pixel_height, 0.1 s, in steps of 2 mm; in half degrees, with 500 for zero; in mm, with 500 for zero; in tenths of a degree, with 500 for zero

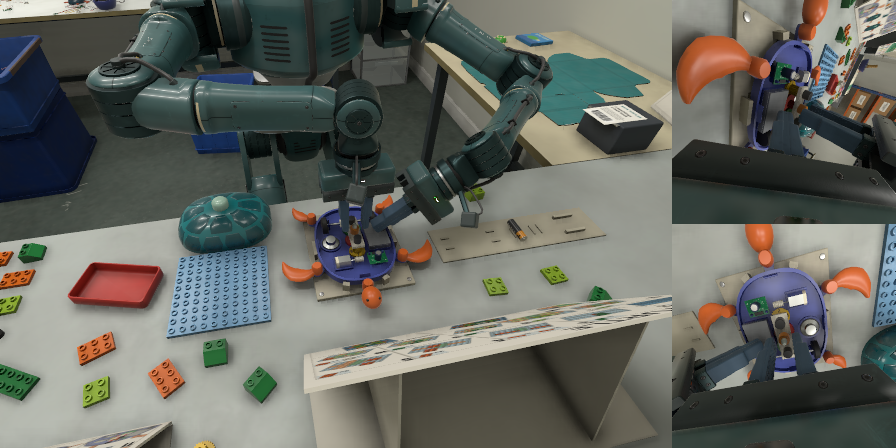R 26 440 446, 0 100 0, -98 0 -19, 24. L 70 460 461, -80 58 -16, -57 -82 -12, 0. Base. Camera 1316, -1 71 71, 100 2 0

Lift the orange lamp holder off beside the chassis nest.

R354224434499500500476 L378223427 B500500500
